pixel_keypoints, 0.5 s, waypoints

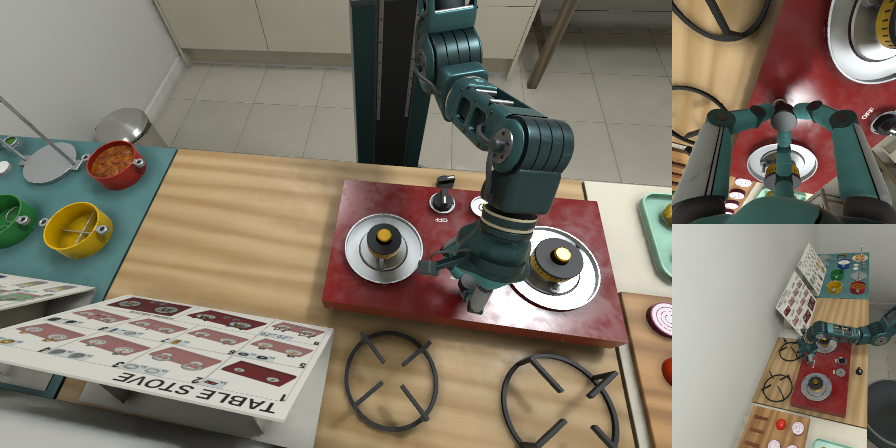R 212 90 558, 7 49 87, 25 -85 46, 26, tips 0 -21 151, 18 11 151, -18 11 151. Base. Camera 654, -8 -49 -87

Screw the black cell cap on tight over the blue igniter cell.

R655545520632606522633579510t500510496i487493494m513491493 B500500500
